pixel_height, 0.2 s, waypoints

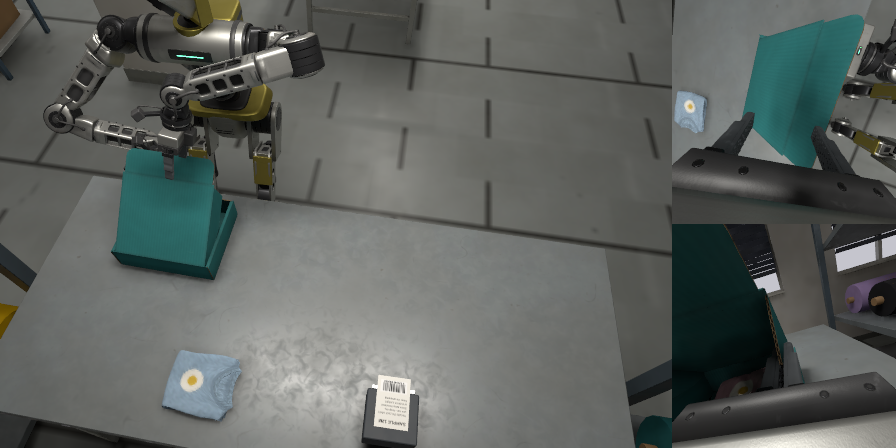R -573 1074 781, -22 -10 -97, -98 5 21, 3. L -401 920 766, -23 95 -20, 13 23 96, 80. Base. Camera 1207, 0 84 54, 100 0 0

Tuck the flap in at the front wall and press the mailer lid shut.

R130194132501500499502 L177165277
